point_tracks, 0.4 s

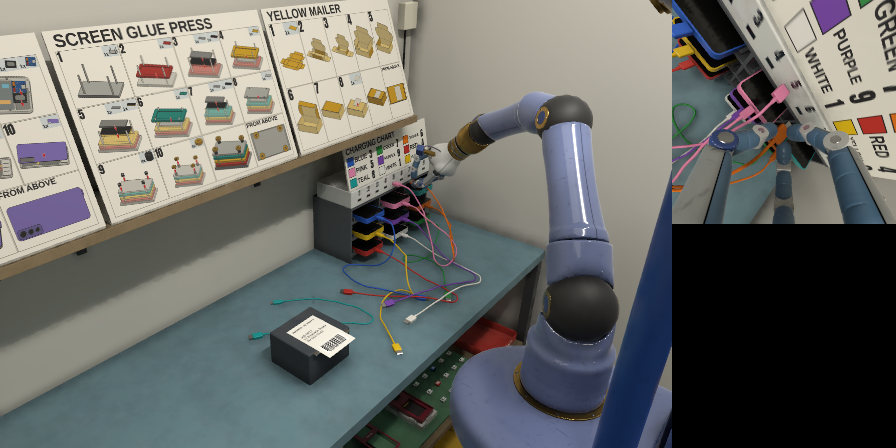R 223 -121 1509, -53 42 73, 33 -70 64, 14, tips 0 -17 146, 11 6 145, -13 8 146. Base. Camera 759, 0 -89 -45
0: (446.9, 156.0, 1.421)
1: (415.3, 182.4, 1.498)
2: (418.3, 174.4, 1.520)
3: (0.000, -0.017, 0.146)
4: (0.011, 0.006, 0.145)
5: (-0.013, 0.008, 0.146)
base: (0.000, 0.000, 0.000)

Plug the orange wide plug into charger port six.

0: (444.8, 156.0, 1.423)
1: (413.9, 180.6, 1.505)
2: (415.7, 175.8, 1.518)
3: (0.000, -0.015, 0.145)
5: (-0.011, 0.003, 0.144)
